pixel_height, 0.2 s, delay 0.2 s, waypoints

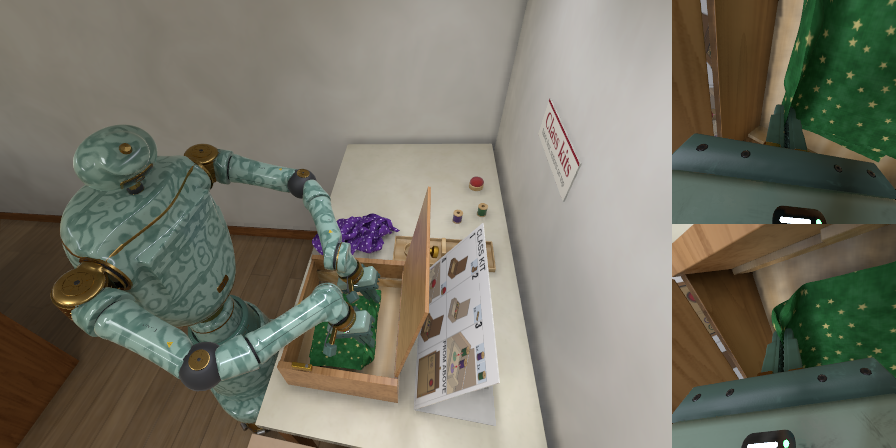R -34 873 413, 41 91 -8, -89 42 20, 3. L -8 875 548, 40 91 -9, -89 41 19, 3. Base. Camera 959, -10 70 70, 99 14 0

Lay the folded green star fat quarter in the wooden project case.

R377350037501501501498 L382307036500501501498 B500500500
